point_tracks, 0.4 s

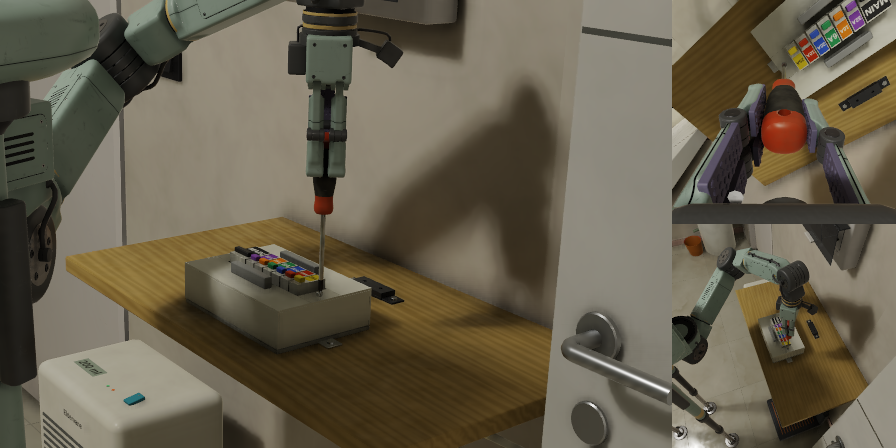R -12 -79 1332, -3 96 28, -2 -28 96, 30. Base. Camera 543, 3 -96 -29
0: (327.8, 55.5, 1.299)
1: (324.9, 161.3, 1.308)
2: (324.5, 151.8, 1.356)
base: (0.000, 0.000, 0.000)

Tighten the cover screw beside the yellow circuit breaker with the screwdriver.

0: (325.8, 54.6, 1.299)
1: (337.2, 158.1, 1.322)
2: (309.4, 153.0, 1.344)
